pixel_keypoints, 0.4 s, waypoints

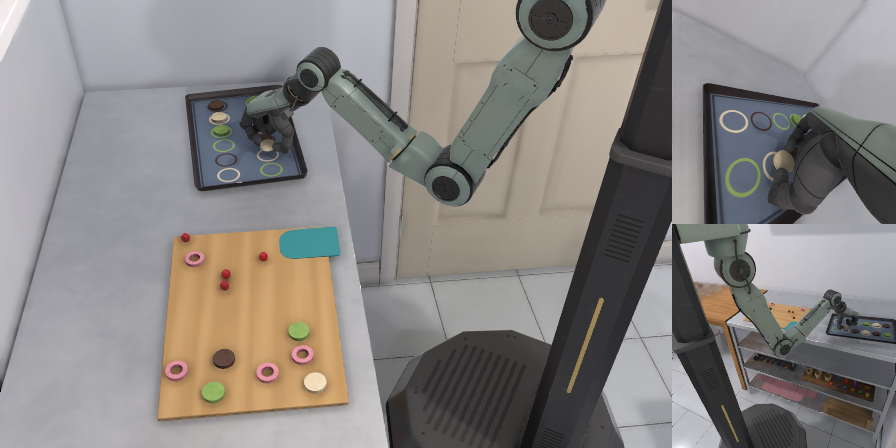R -152 -173 1653, -2 74 67, -84 -38 39, 16, tips 22 31 129, 23 79 130, 8 53 85, -14 49 75. Base. Camera 1796, 0 -75 -67

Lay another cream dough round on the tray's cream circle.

R429319501437390502426383501t500500499i500498499m500500500r500500500 B500500500
